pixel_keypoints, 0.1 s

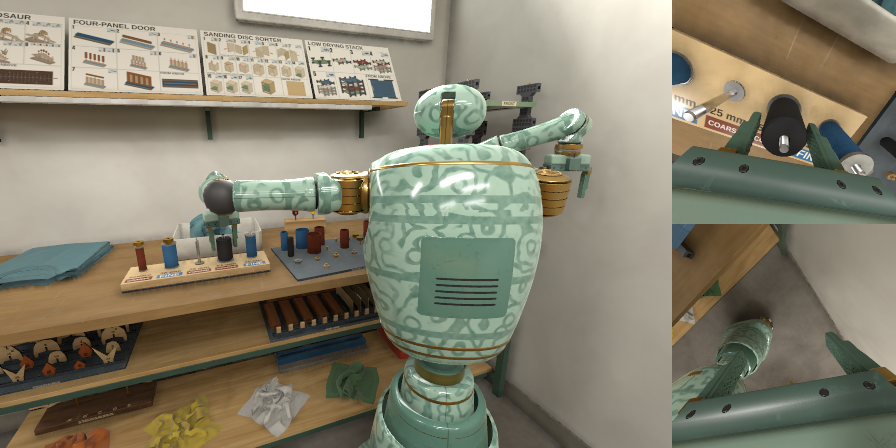R 705 -94 1016, 1 97 26, 100 1 -7, 110. L -387 73 1123, 1 97 26, 86 -14 49, 62. Base. Camera 445, -1 -97 -26

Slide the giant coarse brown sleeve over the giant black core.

R729396500 L385476499400524499376530499 B500500500
